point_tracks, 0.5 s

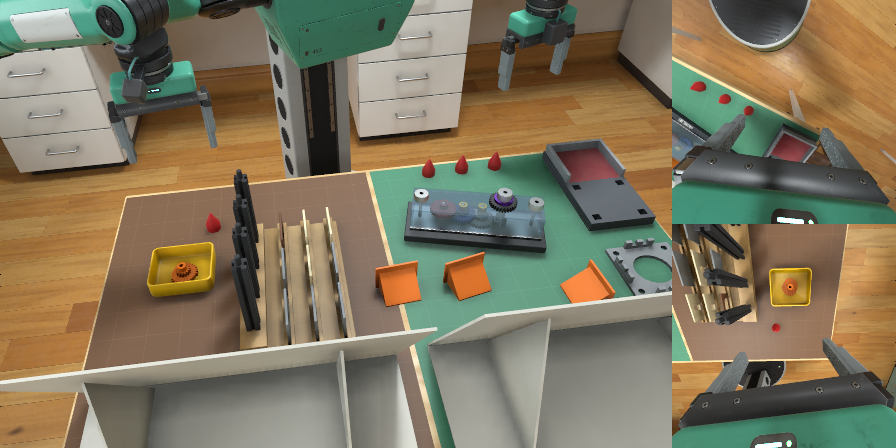R -249 -119 845, 5 73 68, -96 22 -17, 110. L 361 -277 1034, 5 73 68, 90 -32 29, 110. Camera 673, -5 -73 -68
0: (149.7, 72.3, 0.764)
1: (214.1, 136.7, 0.856)
2: (127.5, 153.2, 0.835)
10: (543.2, 9.6, 0.951)
11: (557.2, 65.1, 1.052)
12: (501.0, 82.5, 1.015)

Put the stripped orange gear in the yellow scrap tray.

0: (154.6, 77.0, 0.780)
1: (217.3, 139.4, 0.873)
2: (132.6, 155.6, 0.851)
10: (543.4, 9.9, 0.951)
11: (557.3, 65.4, 1.052)
12: (501.2, 82.8, 1.015)
